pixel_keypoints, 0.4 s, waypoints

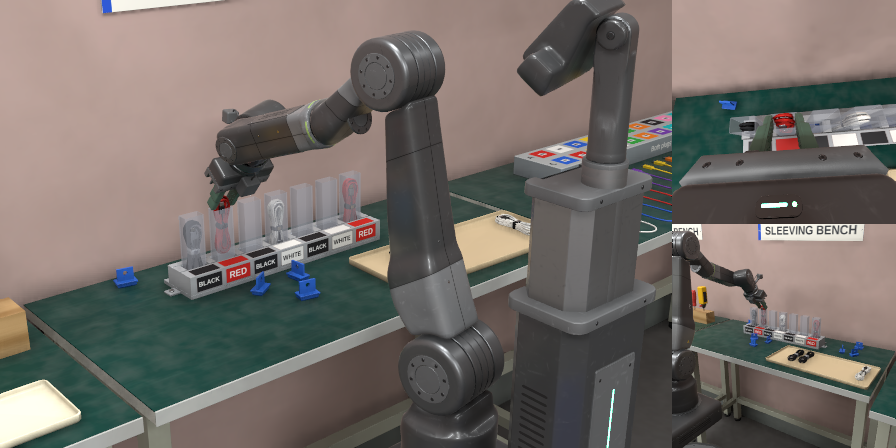R -212 -45 1776, -41 54 74, 77 -23 59, 31. Base. Camera 739, -1 -94 -35

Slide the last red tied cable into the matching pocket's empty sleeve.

R408407500372468498400458502
